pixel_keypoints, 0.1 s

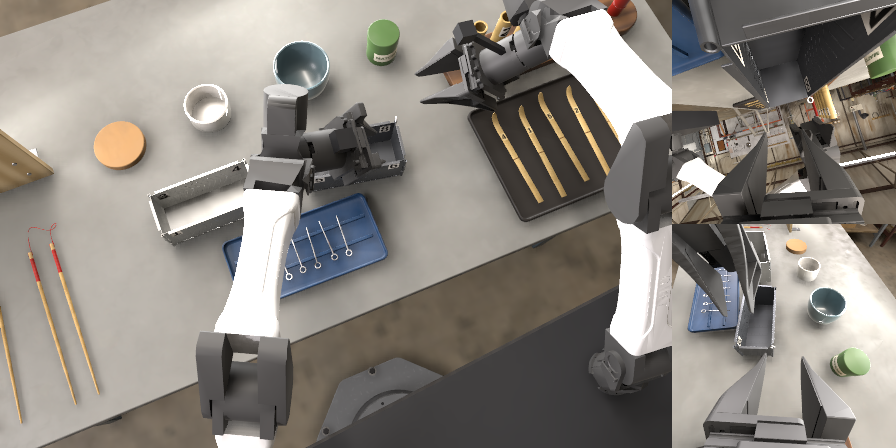R 140 -218 873, -70 27 66, -13 -96 25, 45. L 60 -118 871, 87 -21 46, -27 -96 8, 45. Camera 924, 0 -27 -96

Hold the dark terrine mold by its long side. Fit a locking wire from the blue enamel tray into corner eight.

L468398473532348471544408474
